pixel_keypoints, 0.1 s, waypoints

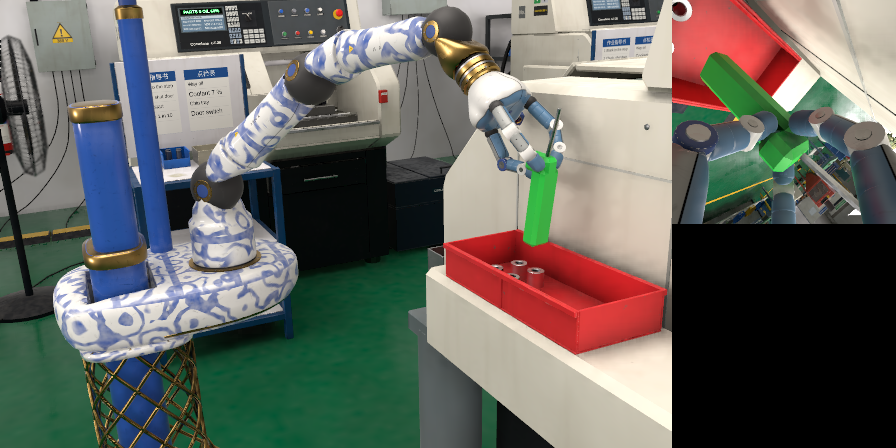R 275 -78 868, 44 81 -38, 35 -55 -76, 23, tips 0 -14 145, 12 6 145, -27 15 146. Camera 1371, -6 -96 -28

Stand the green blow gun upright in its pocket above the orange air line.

R654307502695415497707396510t500511495i481493489m521491491
